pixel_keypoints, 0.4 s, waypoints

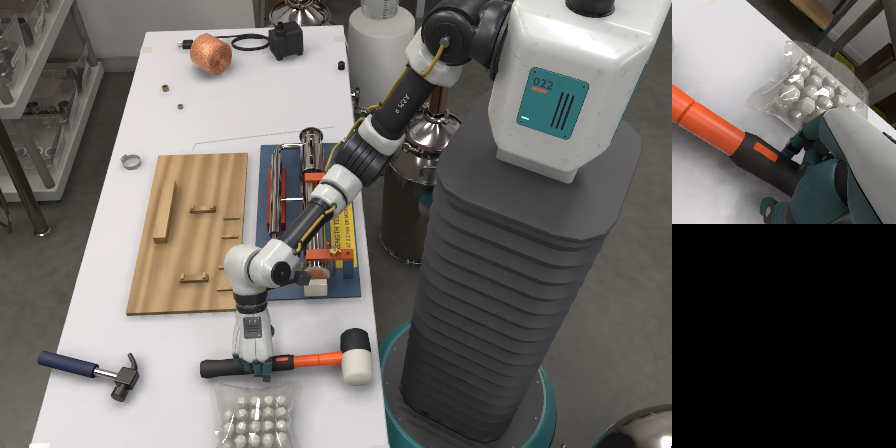R -139 282 1228, 4 65 76, 5 76 -65, 25, tips 15 19 124, 15 75 126, 6 44 74, -10 40 66, -22 40 59. Base. Camera 1870, 0 -66 -76

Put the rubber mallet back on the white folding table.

R422653486430683489429717485t500500500i500500500m500500501r500500499l500500500 B500500500
